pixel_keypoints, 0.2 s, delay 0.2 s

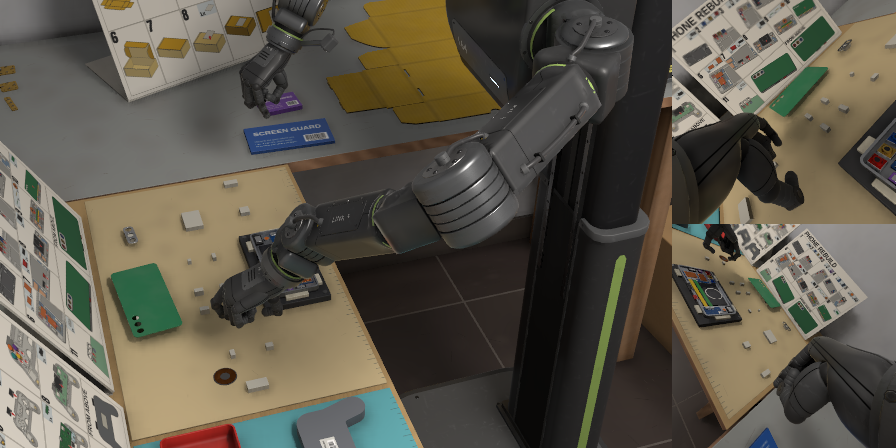R -120 -192 1814, 0 79 61, -77 39 -50, 0, tips 18 37 68, 15 40 104, 6 36 63, -9 34 55, -19 33 50. L -127 136 1532, -1 71 70, 100 -6 7, 24, tips 13 -14 90, 13 -64 92, 6 -37 62, -8 -34 54, -18 -33 50. Base. Camera 1084, 0 -79 -61

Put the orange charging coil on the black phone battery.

R427240500t500500500i500500500m500499500r500500500l500500500 L381625451401703456373701459t500500500i500500500m500500500r500500501l500500500 B500500500
